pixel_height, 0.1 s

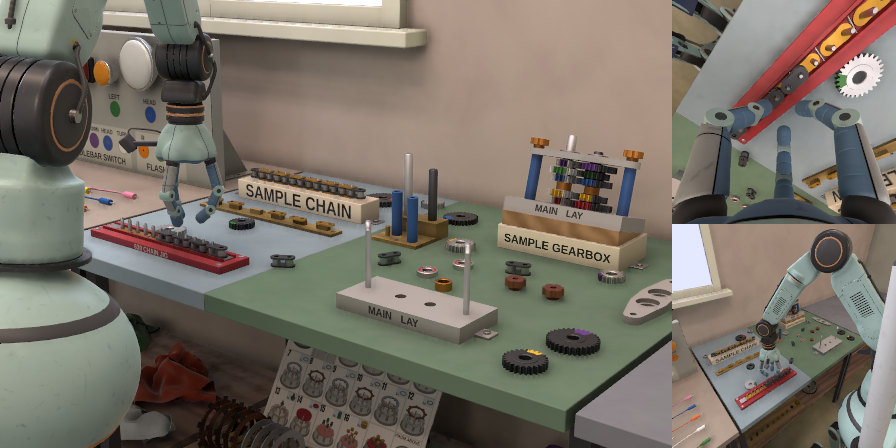R -244 418 1506, -4 100 -5, 41 6 91, 30, tips 0 -24 147, 20 12 146, -19 11 146. Base. Camera 480, 0 28 96, 100 1 0

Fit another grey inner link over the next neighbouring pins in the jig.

R212215064502492499501t500500500i501500500m499501500 B500500500
